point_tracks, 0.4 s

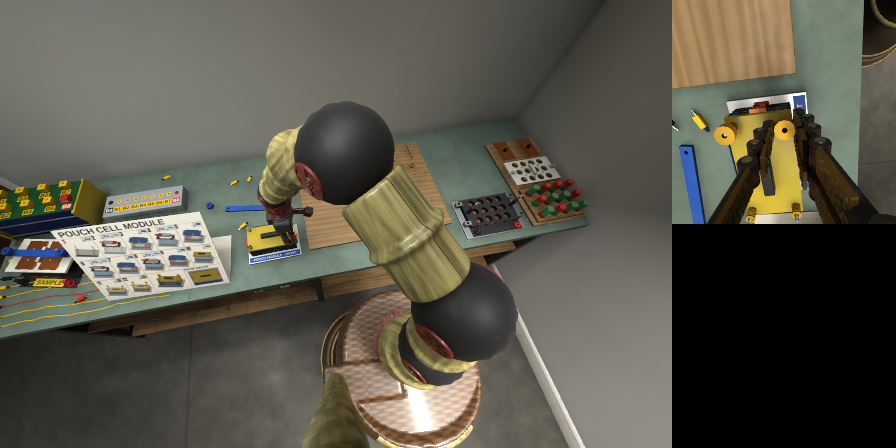R -162 42 913, -1 45 89, 12 89 -44, 22. Camera 942, 0 -45 -89
0: (283.4, 219.3, 0.805)
1: (289.0, 229.6, 0.922)
2: (289.6, 240.3, 0.903)

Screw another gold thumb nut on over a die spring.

0: (283.4, 219.5, 0.806)
1: (293.5, 232.0, 0.919)
2: (285.3, 238.2, 0.908)
